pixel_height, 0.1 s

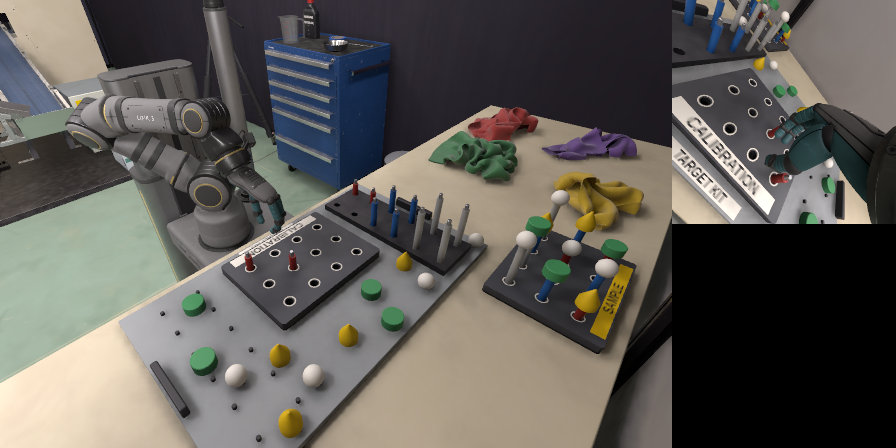R -137 406 531, -1 100 0, 80 0 -60, 26, tips 13 20 105, 20 59 106, 6 59 106. Base. Camera 514, -1 61 79, 100 1 0

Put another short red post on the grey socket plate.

R293206105501491499501t500500500i500500500m500500500
